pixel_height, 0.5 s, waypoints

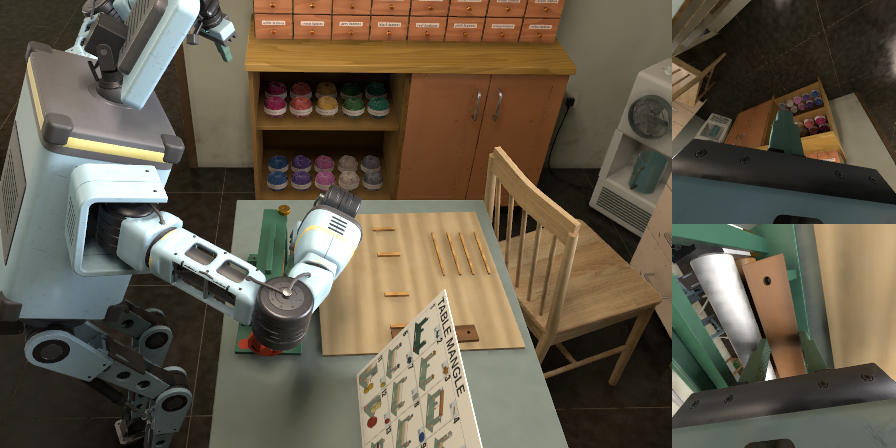R -44 1024 1023, -39 92 0, 92 39 0, 41. L -268 816 1633, 23 94 27, -76 0 64, 0. Base. Camera 1128, 2 65 76, 100 -4 0

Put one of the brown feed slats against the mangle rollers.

R298273099500500500490 L226056312 B500500500
